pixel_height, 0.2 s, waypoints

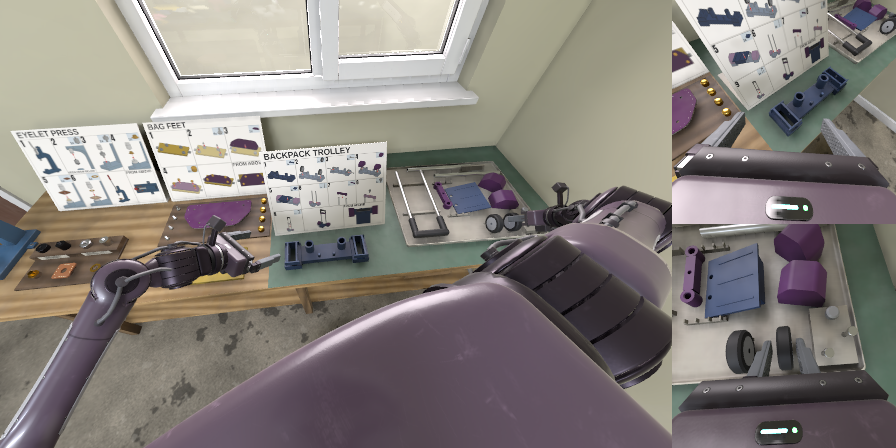R 653 642 487, -6 82 57, 100 0 9, 34. L -206 531 308, 47 65 60, 79 0 -62, 110. Base. Head -30 54. Camera 711, 0 81 58, 100 0 0

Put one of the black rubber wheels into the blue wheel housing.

R517217069500499500466 L260245180 B500500500 E501500
